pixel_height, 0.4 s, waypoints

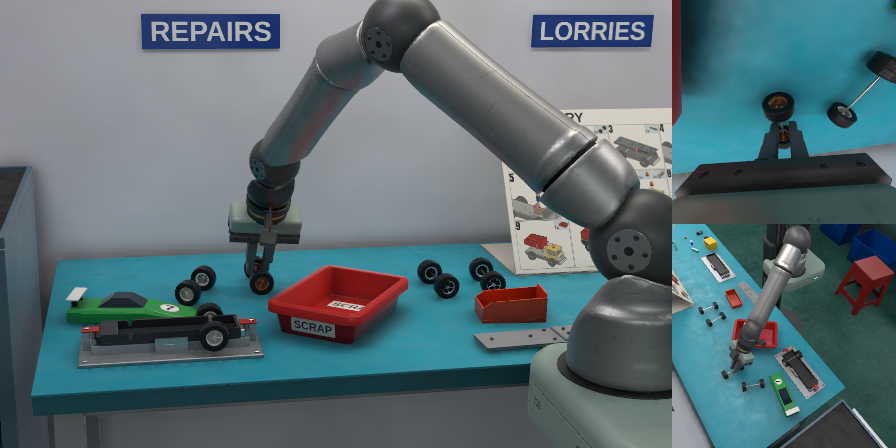R -121 524 1654, -15 88 44, -98 -7 -19, 13. Base. Camera 562, 0 26 96, 100 -2 0

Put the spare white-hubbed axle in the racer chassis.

R248249070491505510500
